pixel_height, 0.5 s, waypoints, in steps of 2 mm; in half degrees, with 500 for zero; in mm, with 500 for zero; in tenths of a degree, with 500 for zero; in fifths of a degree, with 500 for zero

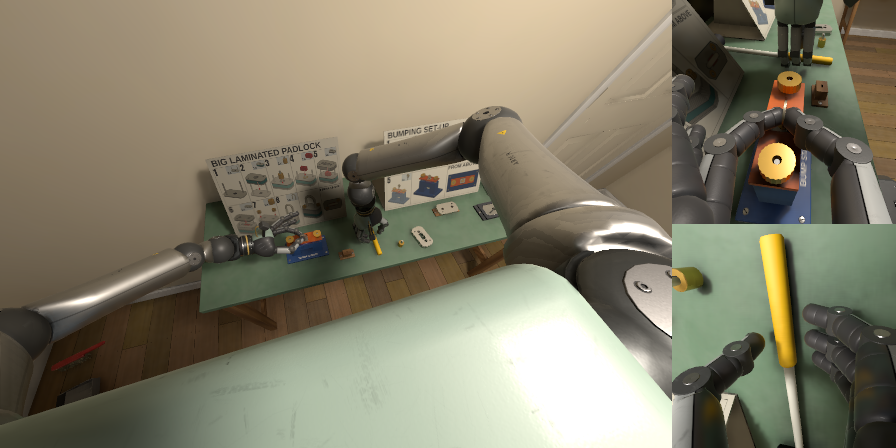R 134 718 398, 27 96 -4, -95 26 -19, 33, tips 0 -26 145, 23 24 147, 0 25 147, -23 32 148. L -117 644 341, 89 31 33, 34 3 -94, 0, tips 0 7 144, 23 -78 145, 0 -6 146, -23 -78 145. Base. Head -16 58. Camera 1599, 0 85 52, 100 0 0

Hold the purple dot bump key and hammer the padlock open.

R371232441500500500495t500502500i500498500m500496500r500493499 L298236478501500501500t500479488i500499500m500531480r500499500 B500501500 E501500
